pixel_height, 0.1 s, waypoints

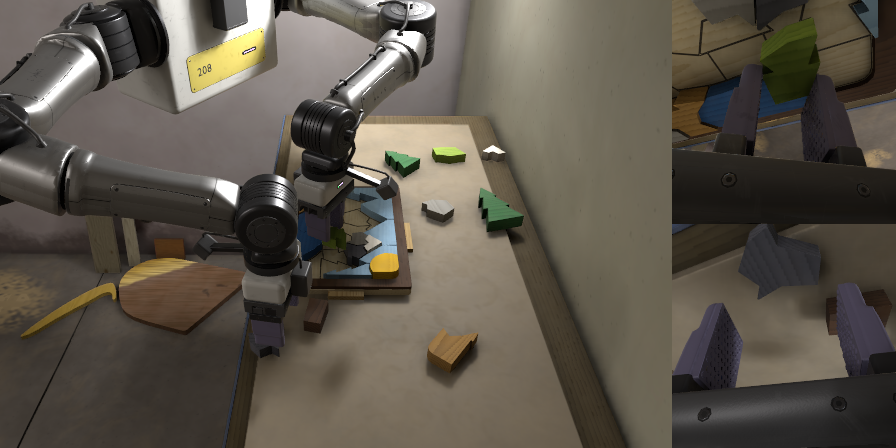R -81 580 549, 0 100 -1, 19 1 98, 66. L -19 568 737, 0 100 -1, -51 -1 -86, 30. Base. Camera 653, 0 61 79, 100 0 0

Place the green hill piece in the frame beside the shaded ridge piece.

R276315073 L325227079500502500494 B500500500
